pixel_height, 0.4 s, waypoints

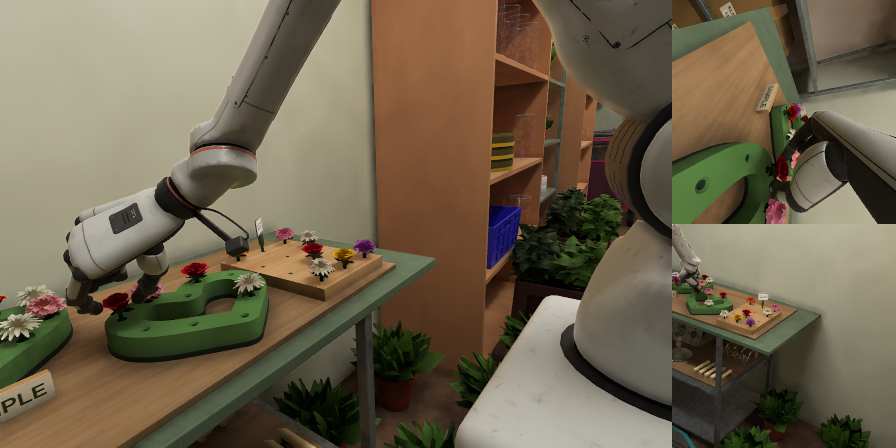R -353 231 530, -41 79 46, -78 -4 -63, 21, tips 20 38 176, 21 97 177, 9 64 89, -14 61 79, -31 60 72. Base. Camera 318, -1 24 97, 100 6 0

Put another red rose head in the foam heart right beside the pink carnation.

R119305076500500500485t501510498i501490498m500499500r499500500l501499501 B500500500
